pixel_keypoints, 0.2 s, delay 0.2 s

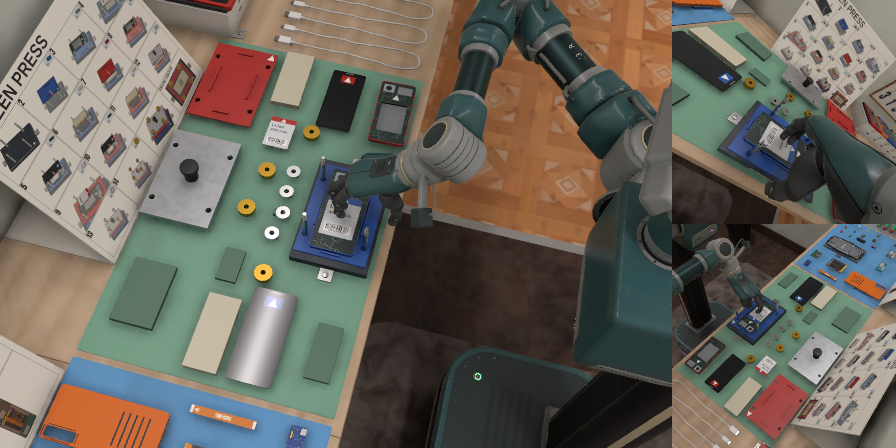R 50 -17 1157, -2 49 87, -97 -23 11, 68, tips 15 5 125, 24 88 126, 6 88 125, -10 40 66, -22 39 59. Base. Camera 1051, 2 -49 -87

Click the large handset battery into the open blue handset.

R534428509558498508502479509t500499500i500500500m500500500r500500500l500499500 B500500500
